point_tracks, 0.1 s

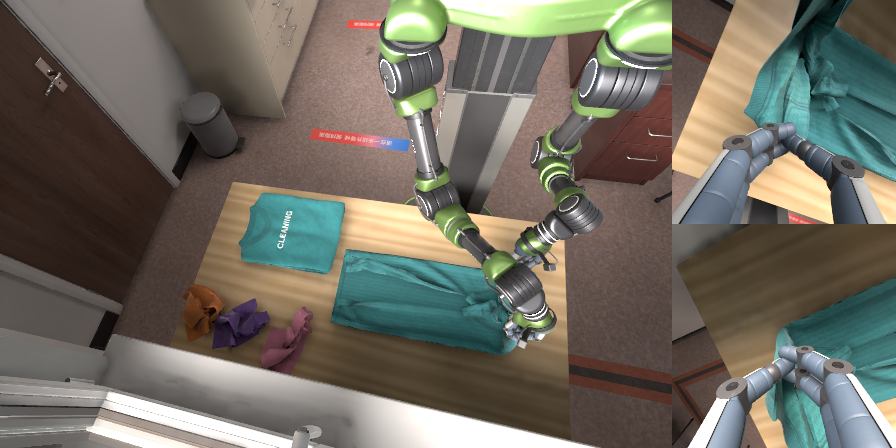R 480 292 1006, 7 59 81, -85 -38 36, 0, tips 0 3 142, 12 3 144, -12 0 144. L 522 118 1088, 7 59 81, -99 16 -3, 0, tips 0 6 142, 12 4 143, -12 0 146. Base. Camera 2022, -11 -44 -89
0: (533.7, 316.3, 0.909)
1: (521.9, 335.9, 1.003)
2: (514.1, 332.2, 1.010)
3: (0.000, 0.003, 0.142)
4: (0.012, 0.003, 0.144)
5: (-0.012, 0.000, 0.144)
10: (533.8, 241.4, 0.991)
11: (515.5, 265.1, 1.087)
12: (522.4, 263.9, 1.088)
13: (0.000, 0.006, 0.142)
14: (0.012, 0.004, 0.143)
15: (-0.012, 0.000, 0.146)
base: (0.000, 0.000, 0.000)

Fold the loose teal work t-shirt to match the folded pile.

0: (536.3, 314.6, 0.893)
1: (524.1, 334.7, 0.987)
2: (516.2, 330.9, 0.994)
3: (0.000, 0.025, 0.127)
4: (0.012, -0.016, 0.134)
5: (-0.012, -0.019, 0.133)
10: (536.1, 238.6, 0.975)
11: (517.4, 262.9, 1.072)
12: (524.3, 261.8, 1.072)
13: (0.000, -0.015, 0.129)
14: (0.012, 0.020, 0.133)
15: (-0.012, 0.021, 0.133)
